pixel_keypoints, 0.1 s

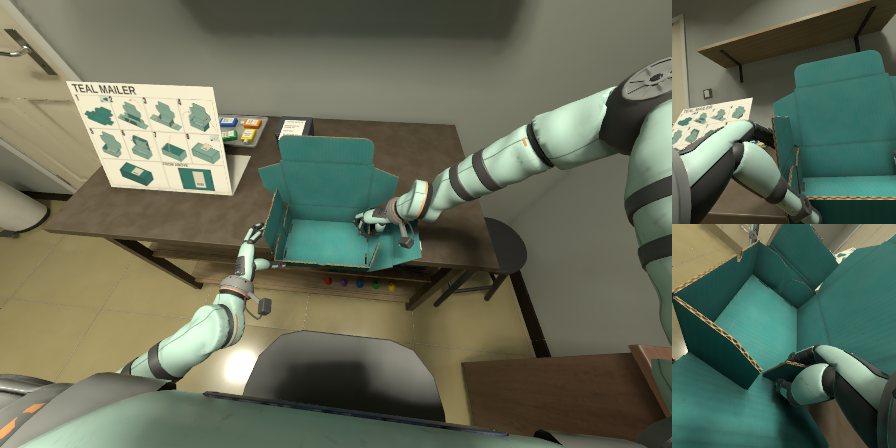R 101 28 625, 7 57 82, -87 -37 33, 13, tips 16 47 99, 23 54 104, 2 90 104. L -146 50 536, 53 -23 81, 38 93 2, 81, tips 12 13 102, 18 -89 104, 3 -90 105. Base. Head 6 50. Camera 558, -1 -54 -84

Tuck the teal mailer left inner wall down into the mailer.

R536476516538519513532515508t508522481i495481492m502505500 L395551512448553510432496510t501496501i500500500m500500500 B500500500
